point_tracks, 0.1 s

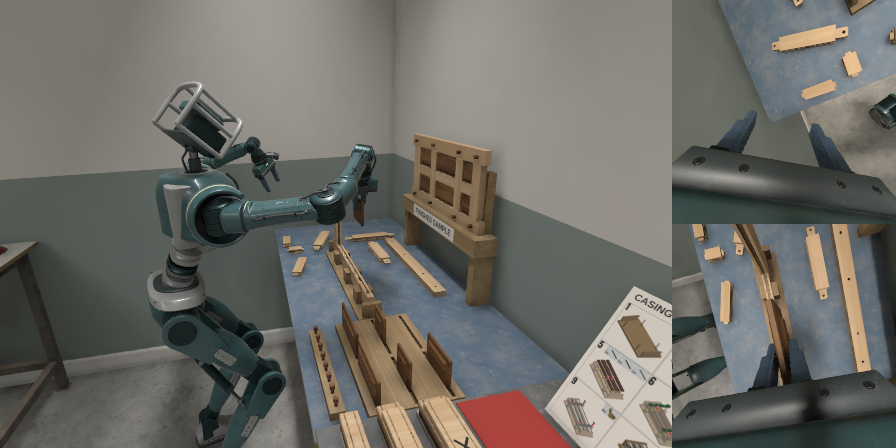R 81 -61 1368, -3 80 60, 98 -10 19, 16. L -296 -186 1784, 34 76 56, -40 65 -64, 74. Base. Camera 692, -3 -94 -33
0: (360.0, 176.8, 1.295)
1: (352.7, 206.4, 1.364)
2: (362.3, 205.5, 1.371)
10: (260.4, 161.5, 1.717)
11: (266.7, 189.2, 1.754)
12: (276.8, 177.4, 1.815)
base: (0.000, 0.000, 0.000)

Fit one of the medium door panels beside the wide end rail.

0: (353.8, 167.3, 1.333)
1: (349.2, 196.3, 1.404)
2: (354.4, 195.8, 1.408)
10: (260.3, 161.4, 1.717)
11: (266.7, 189.1, 1.754)
12: (276.8, 177.4, 1.815)
